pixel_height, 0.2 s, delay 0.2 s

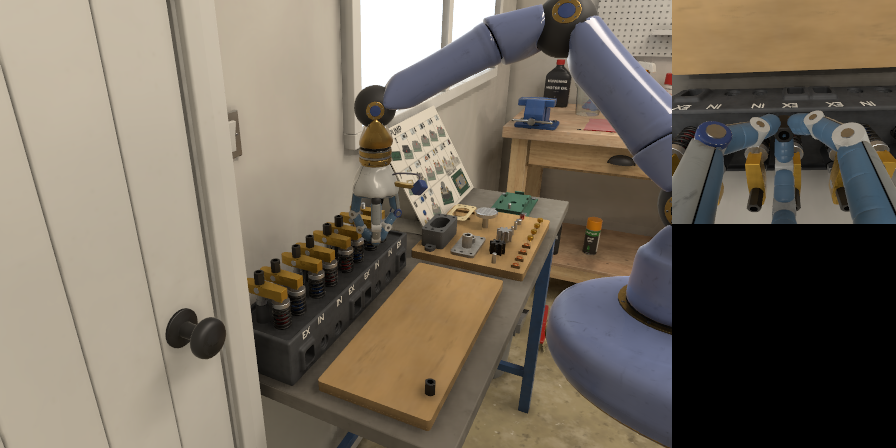R 63 428 914, 0 100 0, -88 0 -47, 9, tips 0 -12 145, 11 6 145, -11 7 145. Base. Camera 594, -1 40 92, 100 3 0

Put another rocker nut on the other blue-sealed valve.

R364212188501436500513t500524484i470482474m530482475 B500500500
